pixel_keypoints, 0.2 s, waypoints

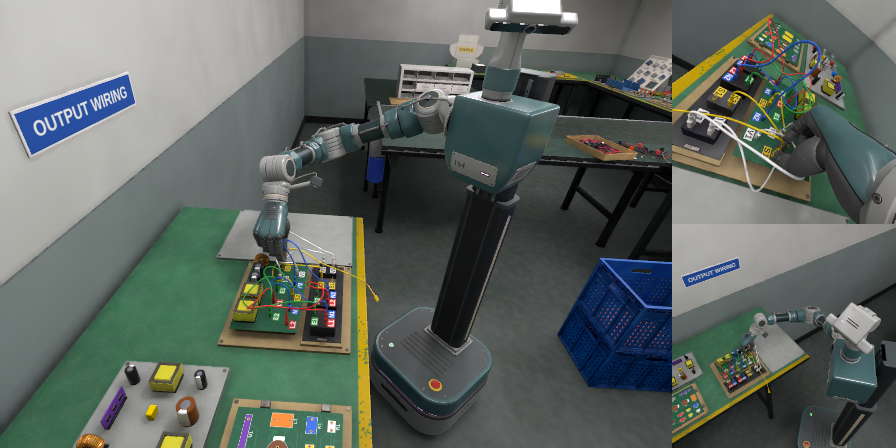R -135 84 899, 6 88 47, -15 48 -86, 0, tips 16 39 123, 17 55 124, 7 44 64, -10 42 57, -22 41 51. Base. Camera 1425, 5 -84 -54

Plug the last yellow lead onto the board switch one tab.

R439486501t500507498i501494498m500501499r499501499l500500500 B500500500
